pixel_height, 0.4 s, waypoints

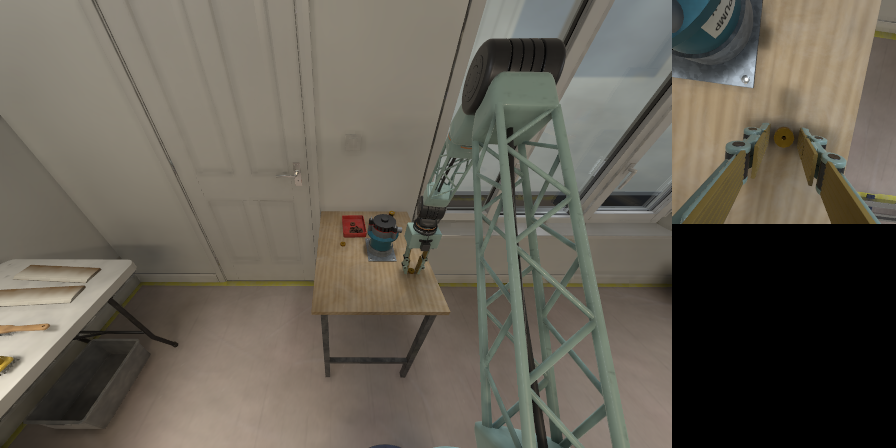R 354 803 698, 0 100 0, 100 0 -1, 44. Base. Camera 830, 0 61 79, 100 0 0

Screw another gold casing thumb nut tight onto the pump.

R411268025500500500474 B500500500
